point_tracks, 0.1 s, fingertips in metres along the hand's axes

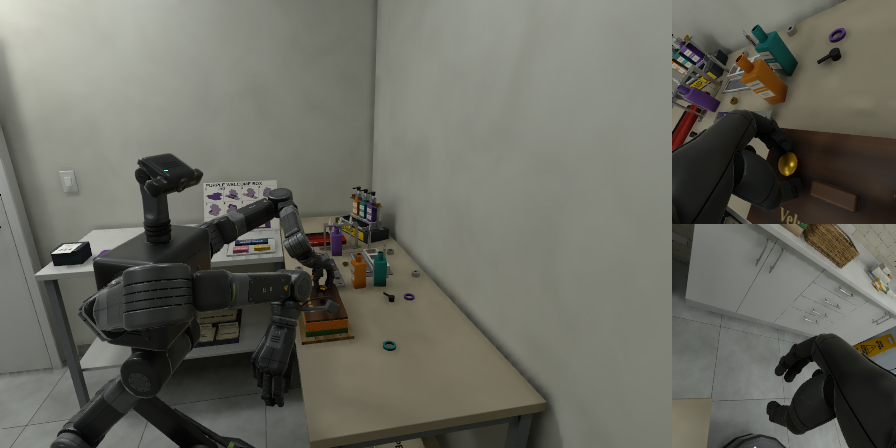R -114 354 775, 0 95 32, -30 30 -90, 32, tips 15 24 124, 24 70 126, 7 70 125, -10 40 66, -21 39 59. L -46 227 1309, 1 95 32, -62 26 -74, 32, tips 15 -23 124, 24 -70 125, 7 -70 125, -10 -41 66, -21 -40 59. Base. Camera 719, 0 -95 -32
0: (277.9, 342.5, 0.737)
1: (286.0, 382.1, 0.798)
2: (275.5, 399.6, 0.751)
3 thumb: (0.015, 0.024, 0.124)
4 index: (0.024, 0.070, 0.126)
5 middle: (0.007, 0.070, 0.125)
6 ring: (-0.010, 0.040, 0.066)
7 little: (-0.021, 0.039, 0.059)
10: (321.4, 255.7, 1.271)
11: (317.2, 289.4, 1.290)
12: (326.6, 283.8, 1.329)
13 thumb: (0.015, -0.023, 0.124)
14 index: (0.024, -0.070, 0.125)
15 middle: (0.007, -0.070, 0.125)
16 ring: (-0.010, -0.041, 0.066)
17 little: (-0.021, -0.040, 0.059)
base: (0.000, 0.000, 0.000)

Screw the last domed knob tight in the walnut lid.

0: (278.1, 342.7, 0.737)
1: (286.2, 382.3, 0.798)
2: (275.6, 399.9, 0.751)
3 thumb: (0.015, 0.023, 0.125)
6 ring: (-0.010, 0.041, 0.066)
10: (321.6, 255.8, 1.270)
11: (317.9, 289.2, 1.292)
12: (326.1, 284.2, 1.326)
13 thumb: (0.015, -0.028, 0.124)
14 index: (0.024, -0.066, 0.125)
15 middle: (0.007, -0.065, 0.125)
